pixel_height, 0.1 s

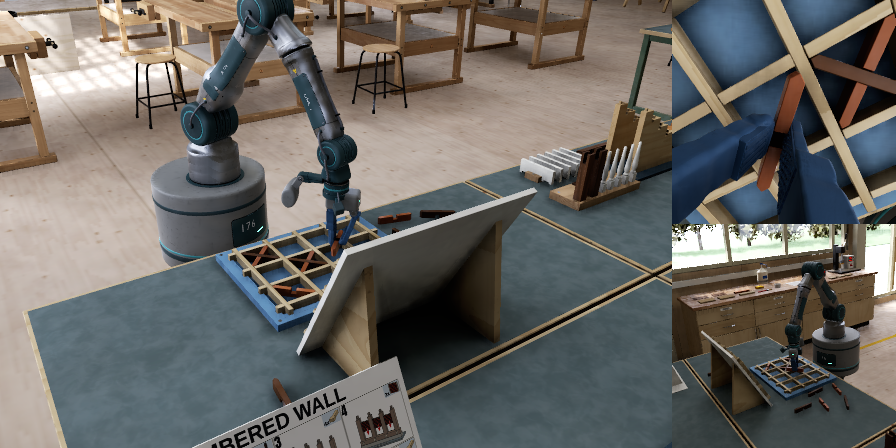R -3 775 1353, -2 100 0, -98 -2 21, 11. Base. Camera 825, 0 47 88, 100 0 0

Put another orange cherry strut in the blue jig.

R335241047500500500489 B500500500
